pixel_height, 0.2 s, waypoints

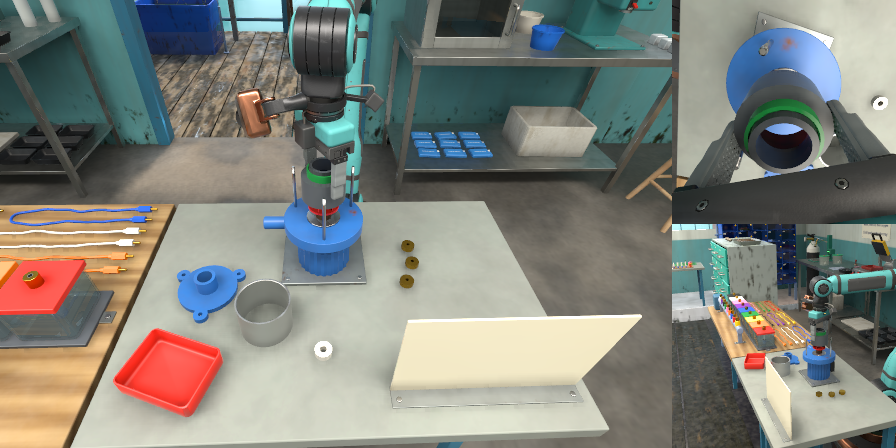R -14 372 538, 0 100 -1, 54 0 -84, 78. Camera 582, 1 66 75, 100 -2 0

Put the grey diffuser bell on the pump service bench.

R304142276500484500491
